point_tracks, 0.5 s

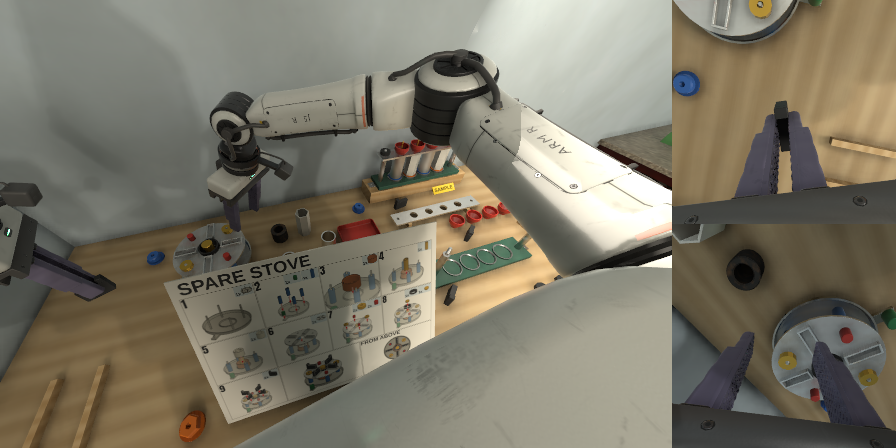R -224 -21 551, -27 55 79, -38 69 -61, 62. L -461 118 422, 10 62 78, 62 58 -53, 11. Base. Head -24 49. Camera 1367, 0 -66 -75
0: (241.3, 180.7, 0.457)
1: (254.0, 203.9, 0.577)
2: (233.0, 226.4, 0.526)
10: (13.1, 253.0, 0.329)
11: (91.0, 291.7, 0.414)
12: (90.4, 279.8, 0.431)
base: (0.000, 0.000, 0.000)
head: (-0.418, 0.849)

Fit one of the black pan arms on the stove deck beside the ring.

0: (298.5, 167.4, 0.485)
1: (304.1, 192.5, 0.606)
2: (283.8, 210.8, 0.560)
10: (63.3, 220.7, 0.364)
11: (129.8, 258.0, 0.455)
12: (125.0, 254.1, 0.463)
